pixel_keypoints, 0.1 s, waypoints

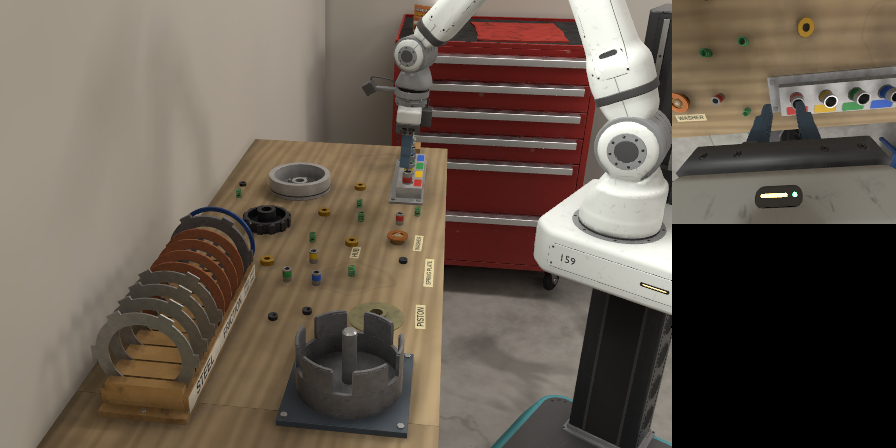R 146 -138 1582, -5 89 45, 14 -44 89, 31. Base. Camera 666, 0 -90 -44

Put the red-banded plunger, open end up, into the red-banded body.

R571332466562422466564409467
